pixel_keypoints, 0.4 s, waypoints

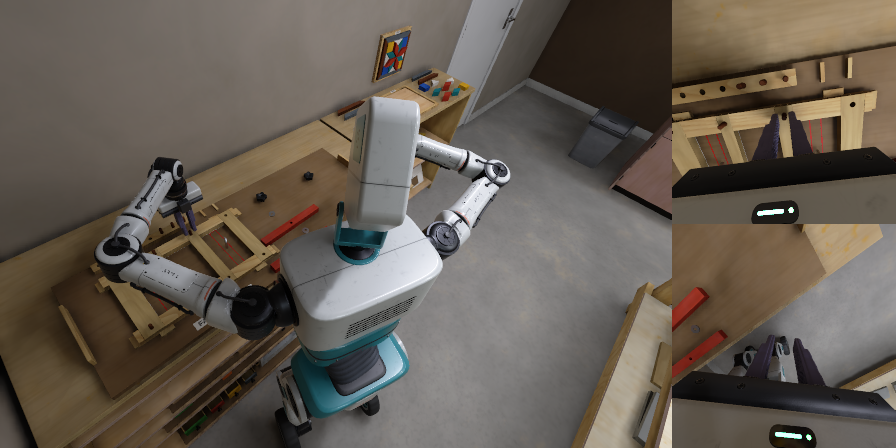R 157 -85 1186, -11 64 76, 99 5 10, 35. L -488 16 1125, -11 64 76, 71 -48 51, 19. Base. Camera 984, 11 -64 -76

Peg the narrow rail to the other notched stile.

R551424500 L325452466343487471329497466 B500500500
